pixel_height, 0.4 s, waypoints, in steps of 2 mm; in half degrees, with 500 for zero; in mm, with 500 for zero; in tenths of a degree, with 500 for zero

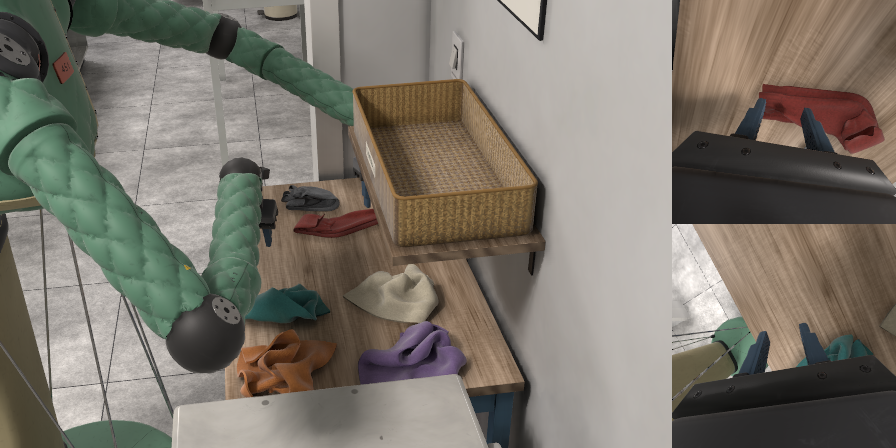R -207 970 1545, 4 93 38, 99 1 -13, 43. L 73 1032 1817, 2 100 -5, -91 0 -41, 50. Base. Camera 1871, -2 52 86, 100 3 0

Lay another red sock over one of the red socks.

R255239451 L355194429498525500497
